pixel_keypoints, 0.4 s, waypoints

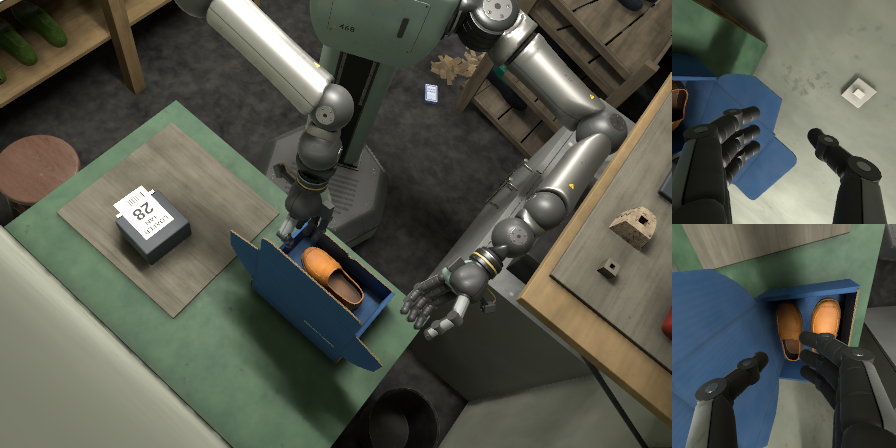R -76 24 1057, -21 67 72, 64 -46 61, 35, tips 0 -27 145, 23 26 146, 0 26 146, -23 26 146. L 162 184 958, -74 67 -6, 28 23 -93, 55, tips 0 37 145, 23 -36 147, 0 -36 147, -23 -36 147. Base. Camera 1197, 17 -40 -90

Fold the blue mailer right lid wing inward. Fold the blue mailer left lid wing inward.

R420411436393496416415480431t500500500i500501500m500501500r500500500 L613668522558720561554673554t500500500i500500500m500500500r500500500 B500500500
